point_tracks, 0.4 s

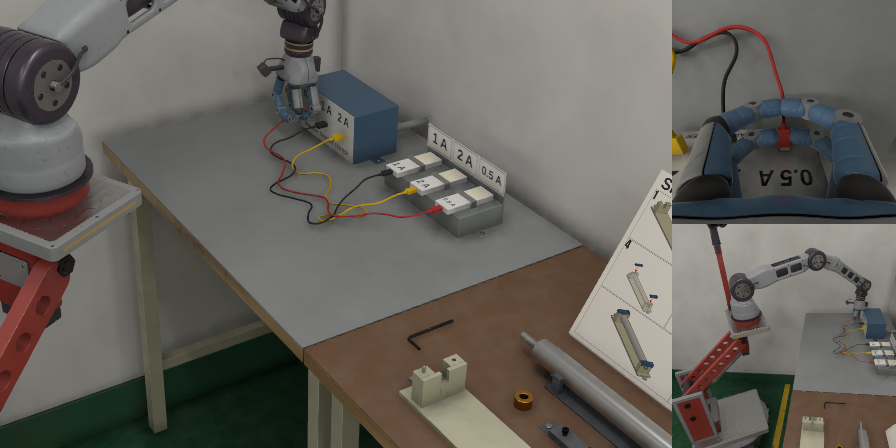R -90 -222 2378, -8 87 49, -52 -45 72, 0, tips 18 -7 131, 18 3 130, -18 13 130, -18 -14 130. Base. Camera 1096, 2 -85 -52
0: (296.3, 65.2, 2.319)
1: (294.9, 120.1, 2.370)
2: (290.2, 116.4, 2.385)
3: (0.018, -0.007, 0.131)
4: (0.018, 0.003, 0.130)
5: (-0.018, 0.013, 0.130)
6: (-0.018, -0.014, 0.130)
base: (0.000, 0.000, 0.000)

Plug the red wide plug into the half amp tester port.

0: (301.2, 63.8, 2.325)
1: (299.8, 118.5, 2.377)
2: (295.1, 114.9, 2.391)
3: (0.018, 0.013, 0.115)
4: (0.018, -0.024, 0.106)
5: (-0.018, -0.013, 0.110)
6: (-0.018, 0.014, 0.109)
